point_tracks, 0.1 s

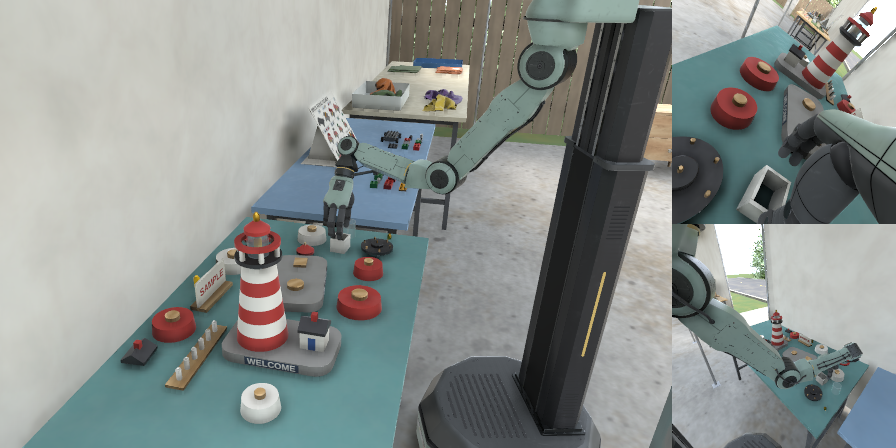R 18 14 1708, -2 91 42, -35 39 -85, 74, tips 20 10 149, 30 103 150, 8 103 150, -13 48 80. Base. Camera 810, 1 -91 -42
0: (341.4, 192.8, 1.657)
1: (345.3, 221.6, 1.748)
2: (335.5, 233.1, 1.668)
3: (0.020, 0.010, 0.149)
4: (0.030, 0.103, 0.150)
5: (0.008, 0.103, 0.150)
6: (-0.013, 0.048, 0.080)
base: (0.000, 0.000, 0.000)

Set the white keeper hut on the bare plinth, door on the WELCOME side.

0: (341.3, 197.3, 1.664)
1: (345.2, 225.7, 1.754)
2: (335.4, 237.3, 1.674)
3: (0.020, 0.009, 0.149)
4: (0.031, 0.103, 0.150)
6: (-0.013, 0.048, 0.079)
